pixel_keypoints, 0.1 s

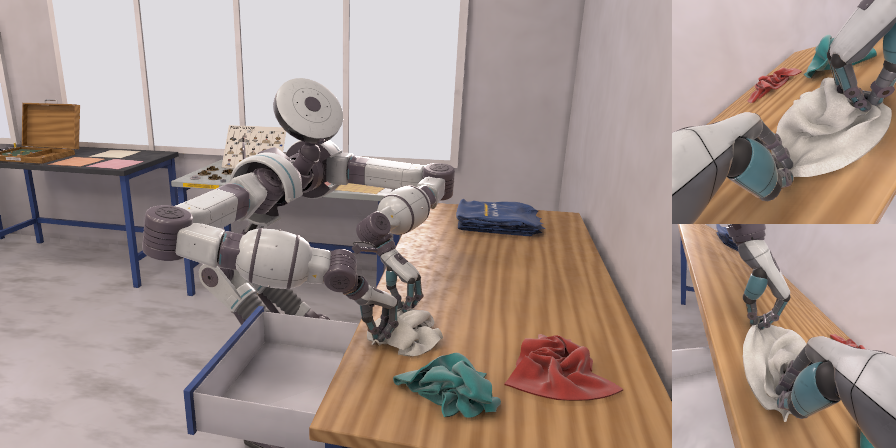R 116 302 1527, 3 94 33, 92 -15 36, 0, tips 20 53 153, 30 69 156, 7 58 153. L 203 247 1700, 2 96 29, -82 -14 55, 0, tips 24 -51 151, 32 -71 155, 6 -67 152. Base. Camera 1587, 0 -95 -31

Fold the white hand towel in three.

R541605500538665500544663500t506534484i499473488m500492496 L565566500562620501568622501t501473487i497522491m501507496 B500500500
